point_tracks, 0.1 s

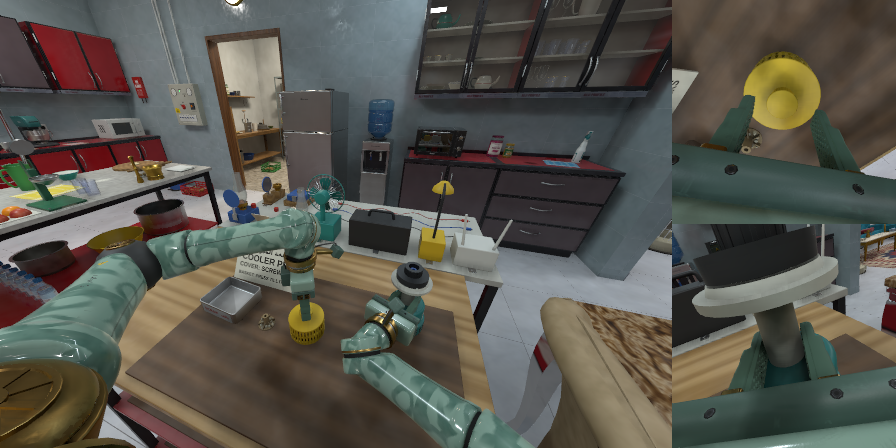R 187 186 574, 66 -30 69, 75 31 -58, 33. L -74 195 544, 1 89 47, 17 46 -87, 58. Base. Head 35 28. Camera 528, 0 -88 -47
0: (384.2, 324.2, 0.491)
1: (398.3, 290.4, 0.590)
2: (417.8, 300.7, 0.559)
10: (300.2, 263.7, 0.488)
11: (305.2, 316.4, 0.510)
12: (303.7, 291.6, 0.578)
base: (0.000, 0.000, 0.000)
head: (0.602, 0.489)

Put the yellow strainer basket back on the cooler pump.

0: (384.2, 324.2, 0.492)
1: (400.1, 291.3, 0.587)
2: (415.9, 299.7, 0.562)
10: (300.9, 270.9, 0.500)
11: (305.6, 322.2, 0.521)
12: (304.1, 297.2, 0.589)
head: (0.601, 0.491)
